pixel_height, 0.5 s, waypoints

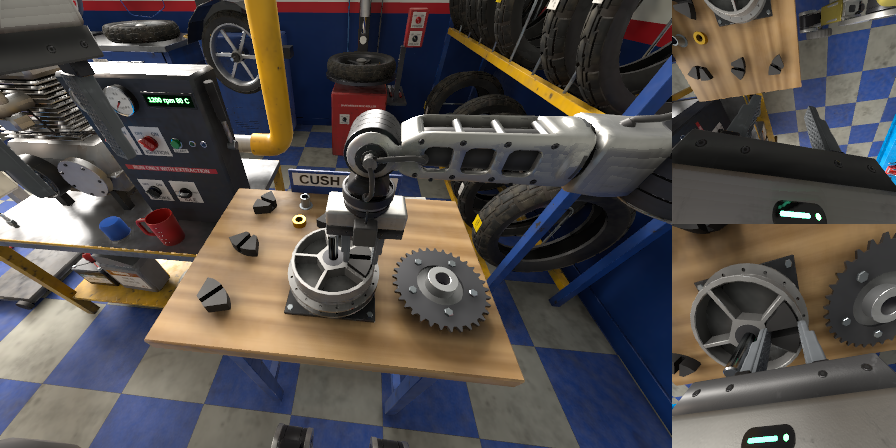R 43 341 260, 0 100 0, 99 0 -10, 38. L -234 117 196, 0 100 0, -46 0 -89, 60. Base. Head 6 45. Camera 428, 0 71 70, 100 0 0

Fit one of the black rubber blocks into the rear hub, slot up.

R360254087500499500515 L080160312 E499500
